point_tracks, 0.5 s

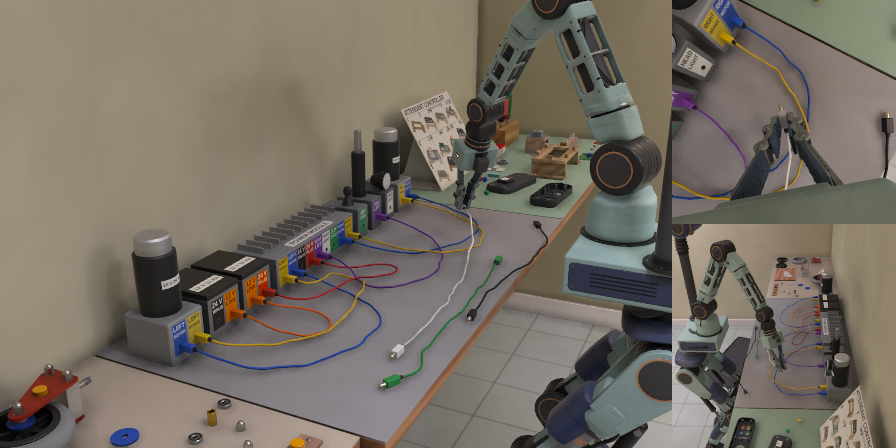R 334 -60 1914, -8 76 65, 96 -12 26, 12. Base. Camera 661, -3 -94 -33
0: (471.3, 162.8, 1.836)
1: (456.6, 200.6, 1.909)
2: (467.8, 199.2, 1.918)
base: (0.000, 0.000, 0.000)

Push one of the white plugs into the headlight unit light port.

0: (450.2, 157.6, 1.880)
1: (434.2, 195.7, 1.945)
2: (439.6, 194.2, 1.956)
